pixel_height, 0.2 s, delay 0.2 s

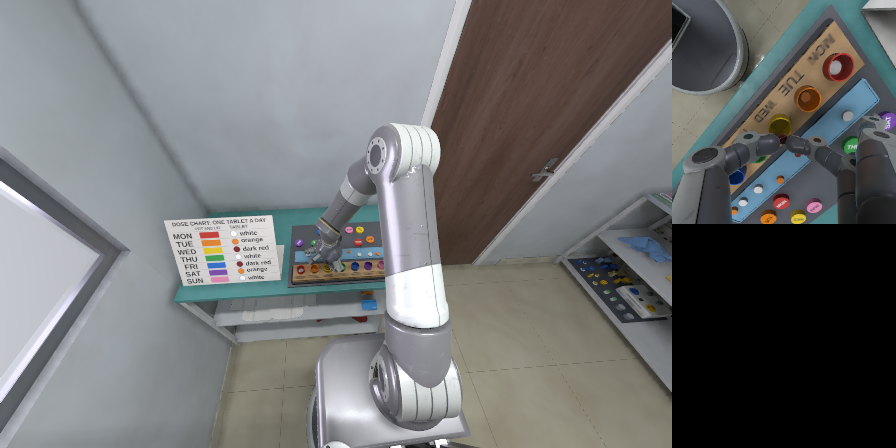R -36 841 503, -7 100 7, -69 -10 72, 6, tips 0 -17 158, 30 107 171, 0 12 160, -30 103 173. Base. Camera 921, 0 76 65, 100 0 0

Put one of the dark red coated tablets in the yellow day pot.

R327262079500500500494t500504498i500505497m500494497r500500500 B500500500
